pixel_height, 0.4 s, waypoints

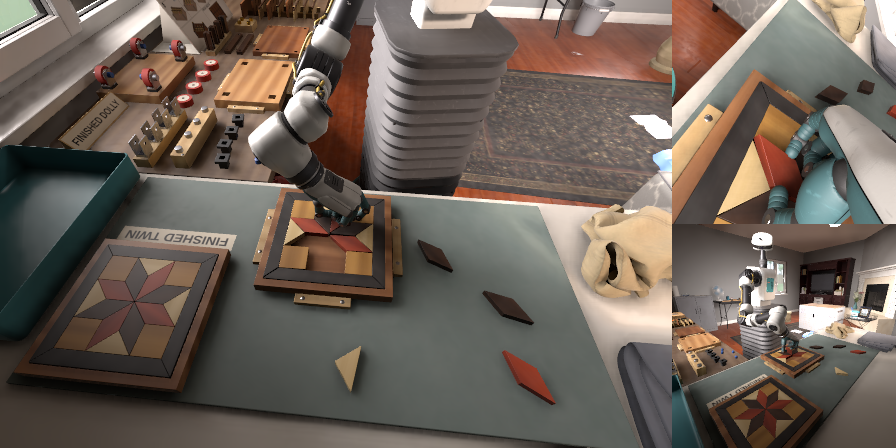R 17 508 430, 1 100 2, 99 -1 -12, 18, tips 17 24 107, 17 69 108, 6 45 62, -10 43 56, -22 42 51. Base. Camera 538, 1 77 64, 100 -1 0

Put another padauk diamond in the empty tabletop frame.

R340218030500500500501t500498500i500502500m500500500r500499500l500500500 B500500500
